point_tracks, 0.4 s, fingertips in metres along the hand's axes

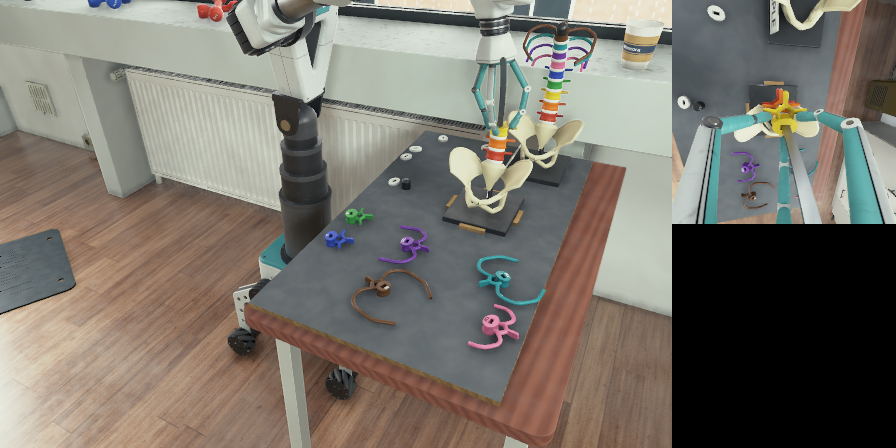R 368 -221 1201, 18 88 45, 51 31 -80, 42, tips 0 -28 200, 23 14 200, -23 14 199. Base. Camera 1451, -4 -83 -55
0: (495.7, 72.0, 1.147)
1: (487.8, 123.1, 1.226)
2: (508.5, 127.5, 1.176)
3 thumb: (0.000, -0.028, 0.200)
4 index: (0.023, 0.014, 0.200)
5 middle: (-0.023, 0.014, 0.199)
base: (0.000, 0.000, 0.000)

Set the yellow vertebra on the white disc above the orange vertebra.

0: (495.1, 66.2, 1.142)
1: (486.9, 117.8, 1.221)
2: (508.4, 122.2, 1.170)
3 thumb: (0.000, -0.029, 0.199)
4 index: (0.025, 0.013, 0.199)
